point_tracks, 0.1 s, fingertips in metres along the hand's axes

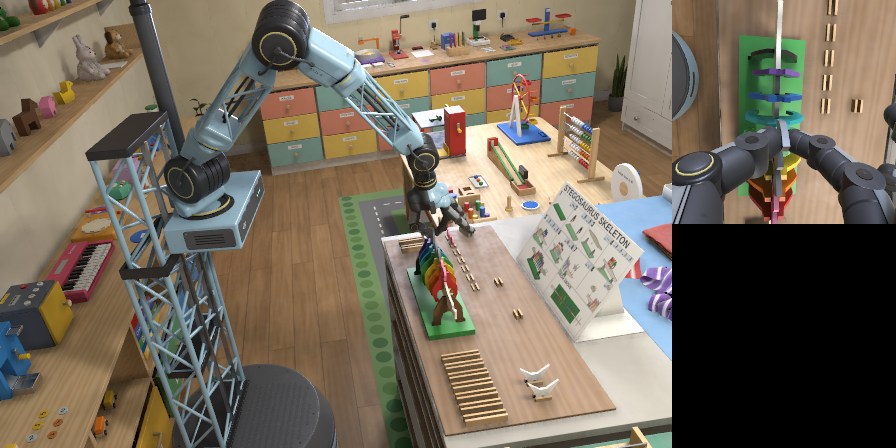R 280 19 1604, 22 72 65, 97 -24 -6, 0, tips 0 -12 175, 30 95 176, 0 10 177, -30 103 174. Camera 1071, -12 -87 -48
0: (427.2, 198.3, 1.526)
1: (428.5, 230.4, 1.605)
2: (435.3, 228.7, 1.603)
3 thumb: (0.000, -0.012, 0.175)
4 index: (0.030, 0.095, 0.176)
5 middle: (0.000, 0.010, 0.177)
6 ring: (-0.030, 0.103, 0.174)

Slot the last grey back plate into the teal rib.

0: (426.7, 200.2, 1.527)
1: (428.5, 232.2, 1.606)
2: (435.2, 230.5, 1.605)
3 thumb: (0.000, 0.015, 0.160)
4 index: (0.030, 0.094, 0.176)
5 middle: (0.000, -0.032, 0.150)
6 ring: (-0.030, 0.108, 0.171)
